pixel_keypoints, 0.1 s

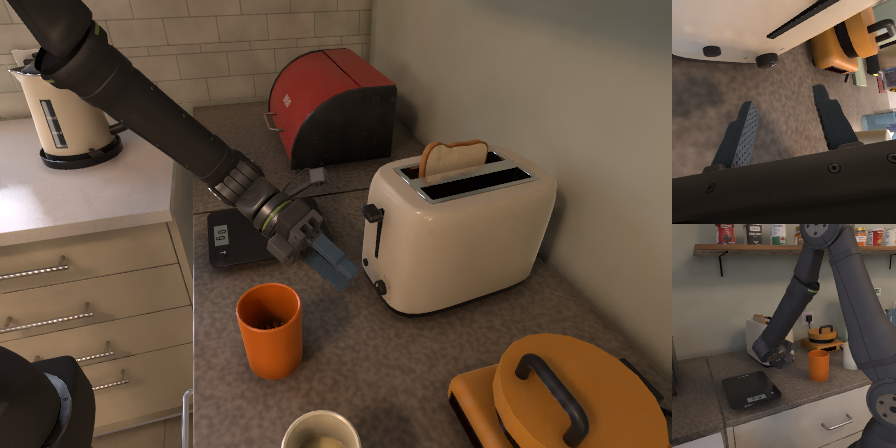R 12 77 585, 74 66 -13, 20 -40 -89, 55. Camera 471, 1 -80 -59

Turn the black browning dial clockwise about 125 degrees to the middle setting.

R449497503504586498514566506
